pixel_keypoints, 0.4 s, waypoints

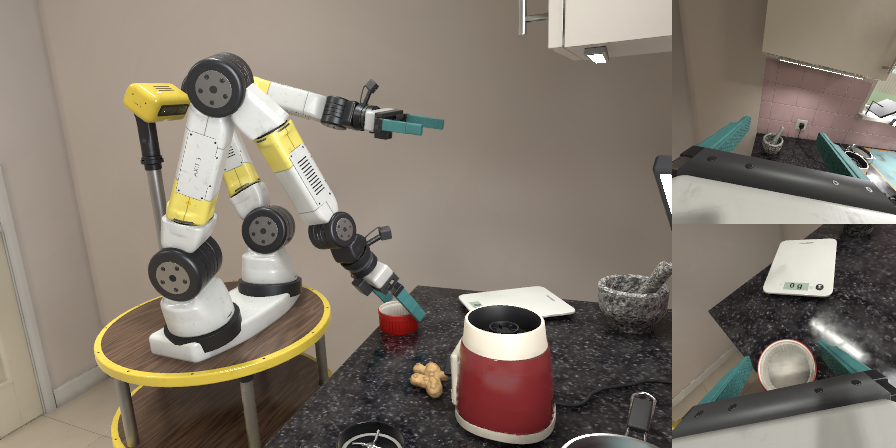R 149 184 1165, 60 65 47, 48 17 -86, 110. L 218 -230 1220, 83 23 -51, -56 25 -79, 110. Camera 506, -8 -97 -23

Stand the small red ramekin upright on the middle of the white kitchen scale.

R536586503549620502582647502 L546344499579358499602350499
